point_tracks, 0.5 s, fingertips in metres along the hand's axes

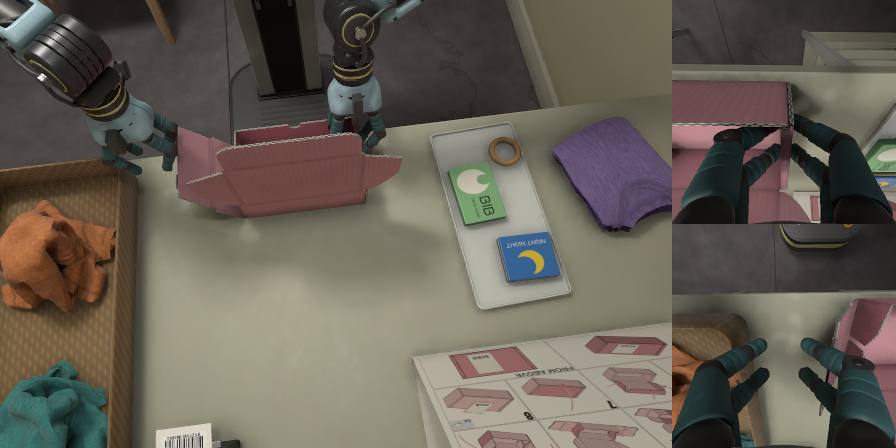R -299 -108 703, 3 38 92, 99 -12 2, 34, tips 18 -25 131, 19 25 131, -19 24 131, -19 -24 131. L 35 -142 767, 7 63 77, 99 -13 2, 3, tips 19 11 130, 19 -8 130, -19 -8 130, -19 11 130. Base. Camera 1507, -2 -33 -94
0: (112.8, 109.8, 0.593)
1: (133.7, 158.1, 0.703)
2: (166.8, 154.0, 0.704)
3 thumb: (0.018, -0.025, 0.131)
4 index: (0.019, 0.025, 0.131)
5 middle: (-0.019, 0.024, 0.131)
6 ring: (-0.019, -0.024, 0.131)
10: (352.7, 82.9, 0.674)
11: (361.4, 141.8, 0.767)
12: (348.7, 143.4, 0.767)
13 thumb: (0.019, 0.011, 0.130)
14 index: (0.019, -0.008, 0.130)
15 middle: (-0.019, -0.008, 0.130)
16 ring: (-0.019, 0.011, 0.130)
base: (0.000, 0.000, 0.000)

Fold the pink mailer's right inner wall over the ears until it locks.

0: (142.6, 100.8, 0.580)
1: (176.9, 150.5, 0.693)
2: (207.3, 142.3, 0.683)
3 thumb: (0.018, -0.024, 0.131)
6 ring: (-0.019, -0.025, 0.131)
10: (353.4, 85.3, 0.678)
11: (361.1, 143.5, 0.772)
12: (350.0, 144.9, 0.771)
13 thumb: (0.019, -0.009, 0.119)
14 index: (0.019, 0.024, 0.107)
15 middle: (-0.019, 0.022, 0.110)
16 ring: (-0.019, -0.020, 0.111)
